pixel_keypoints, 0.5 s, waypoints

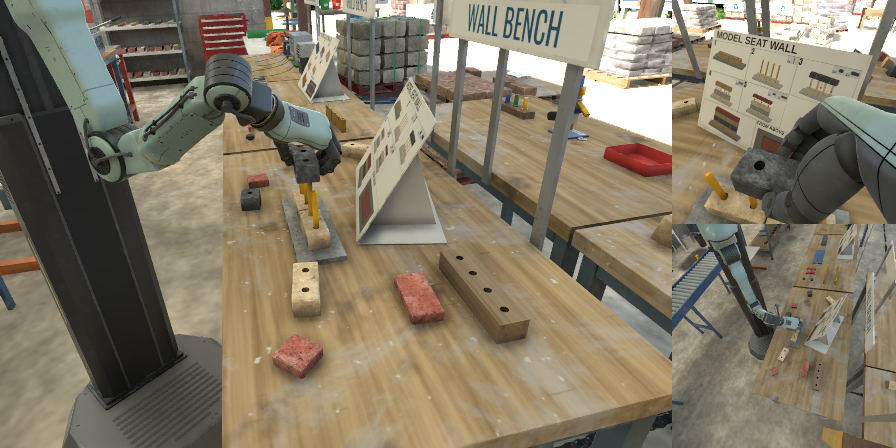R -62 -137 892, -7 48 88, 98 -11 14, 43, tips 19 24 148, 27 86 150, 5 86 149, -16 86 146. Base. Camera 1359, -4 -87 -49

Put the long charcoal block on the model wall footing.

R469338527456399524479395524t502519496i500488497m500494498r500498500 B500500500
